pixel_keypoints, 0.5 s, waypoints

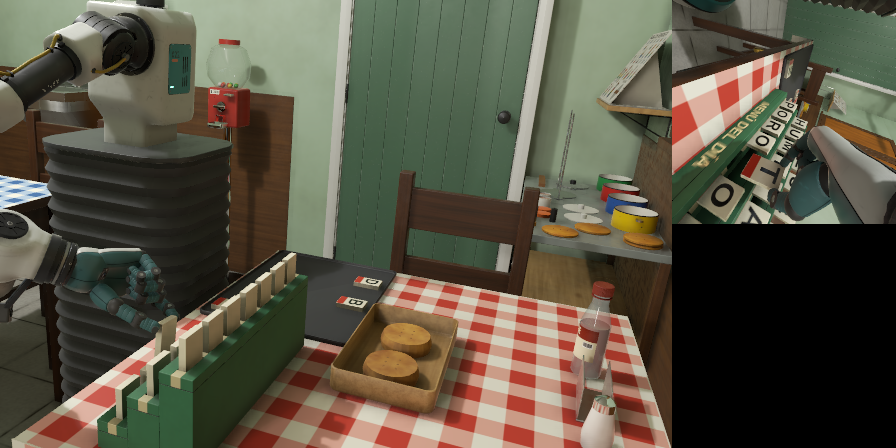R -242 131 813, 81 57 -15, 29 -16 95, 20, tips 15 21 124, 15 68 126, 7 45 63, -10 43 56, -22 42 51. Base. Camera 498, 7 -95 -29

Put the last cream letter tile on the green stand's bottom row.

R276568491331661510340652491t500510498i501491498m500500500r500500501l501499501 B500501500
